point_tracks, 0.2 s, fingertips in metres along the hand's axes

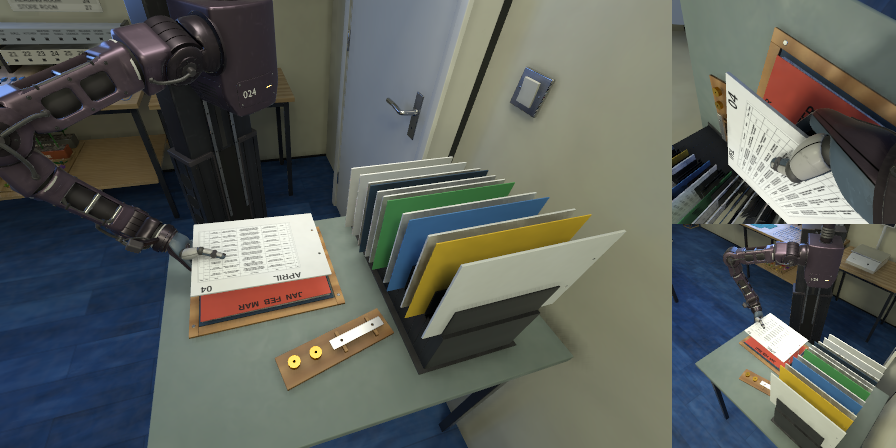R -260 78 701, 100 -5 -2, 5 84 54, 0, tips 13 33 104, 18 47 105, 4 45 105, -11 42 102, -23 44 92. Base. Camera 660, 6 -72 -70
0: (168.6, 259.8, 0.704)
1: (219.5, 253.9, 0.696)
2: (221.7, 260.8, 0.707)
3 thumb: (0.013, 0.033, 0.104)
4 index: (0.018, 0.047, 0.105)
5 middle: (0.004, 0.045, 0.105)
6 ring: (-0.011, 0.042, 0.102)
7 little: (-0.023, 0.044, 0.092)
base: (0.000, 0.000, 0.000)

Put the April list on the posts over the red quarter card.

0: (169.7, 261.0, 0.708)
1: (220.3, 255.1, 0.699)
2: (222.6, 261.9, 0.710)
3 thumb: (0.015, 0.043, 0.100)
4 index: (0.018, 0.040, 0.102)
5 middle: (0.004, 0.042, 0.103)
6 ring: (-0.010, 0.039, 0.101)
base: (0.000, 0.000, 0.001)
